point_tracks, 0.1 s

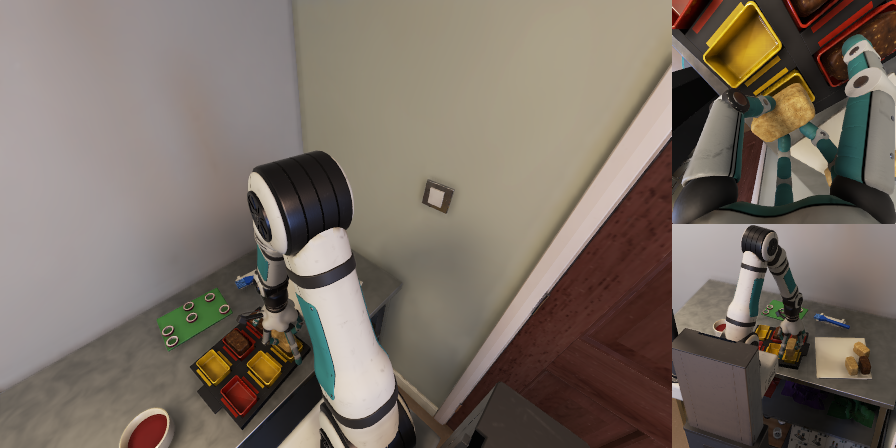R -160 333 818, 0 78 62, 62 -49 62, 43, tips 0 -30 147, 93 -30 143, 17 23 146, -17 24 147, -94 -30 143. Base. Camera 866, 0 -78 -62
0: (277.3, 309.4, 0.743)
1: (274.8, 340.1, 0.799)
2: (289.9, 324.8, 0.837)
3: (0.000, -0.030, 0.147)
4: (0.093, -0.030, 0.143)
5: (0.017, 0.023, 0.146)
6: (-0.017, 0.024, 0.147)
7: (-0.094, -0.030, 0.143)
base: (0.000, 0.000, 0.000)

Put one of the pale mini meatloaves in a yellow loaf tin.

0: (278.6, 312.0, 0.751)
1: (277.9, 340.3, 0.811)
2: (289.2, 328.7, 0.841)
3: (0.000, -0.023, 0.144)
4: (0.094, -0.031, 0.143)
5: (0.014, 0.020, 0.145)
6: (-0.014, 0.019, 0.145)
